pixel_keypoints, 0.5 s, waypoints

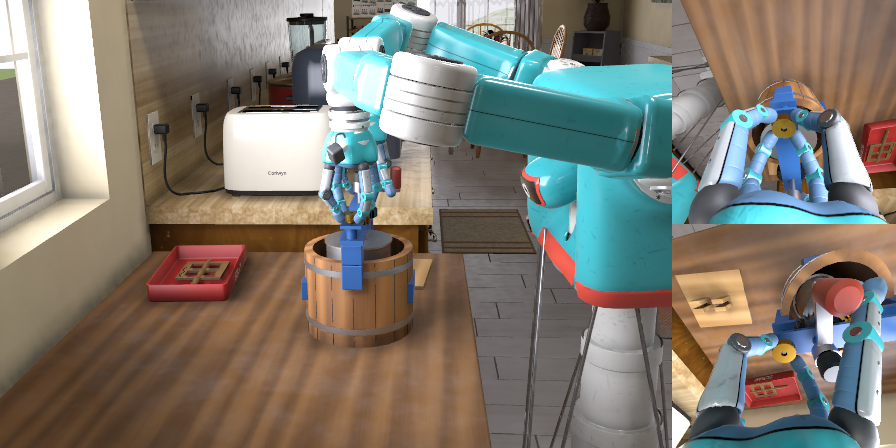R 46 -65 1355, 3 96 28, -89 15 -44, 25, tips 0 -18 123, 91 0 113, 0 20 123, -94 0 110. L 23 -18 1195, 3 96 27, -86 16 -49, 24, tips 0 19 123, 19 0 123, 0 -19 124, -18 0 124. Base. Camera 534, -3 -96 -28

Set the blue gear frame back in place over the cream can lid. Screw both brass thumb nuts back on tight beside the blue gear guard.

R525337500533441492519442507t500518491i497500502m500477487r503500502 L513363500506481509523481491t500489494i484500491m500518491r517500491 B500500500
